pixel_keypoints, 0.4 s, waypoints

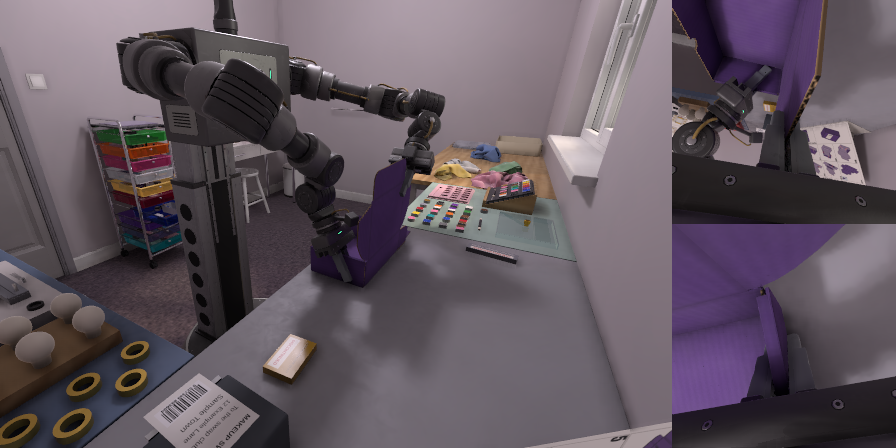R 31 123 776, 38 92 14, -50 33 -80, 9. L 170 -87 844, -38 88 -29, 86 21 -46, 2. Base. Camera 1197, 2 -92 -39

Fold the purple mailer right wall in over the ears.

R492509502513573494510578503 L578393500567449503562448499 B500500500
